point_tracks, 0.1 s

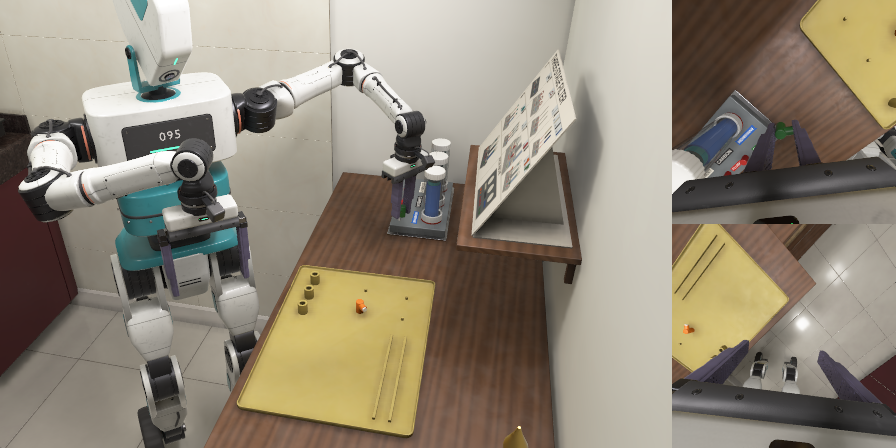R -246 108 1221, 1 85 53, -91 22 -34, 128. L 178 -36 1699, -3 82 58, -77 35 -54, 30. Base. Camera 985, -1 -85 -53
0: (201.7, 226.3, 1.157)
1: (245.9, 268.8, 1.246)
2: (171.6, 288.0, 1.196)
10: (404.2, 171.6, 1.630)
11: (393.5, 212.9, 1.686)
12: (406.7, 206.6, 1.713)
base: (0.000, 0.000, 0.000)

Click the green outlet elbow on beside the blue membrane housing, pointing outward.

0: (201.8, 226.2, 1.157)
1: (245.9, 268.7, 1.245)
2: (171.6, 287.9, 1.196)
10: (404.1, 168.4, 1.648)
11: (395.7, 209.1, 1.705)
12: (403.9, 203.7, 1.729)
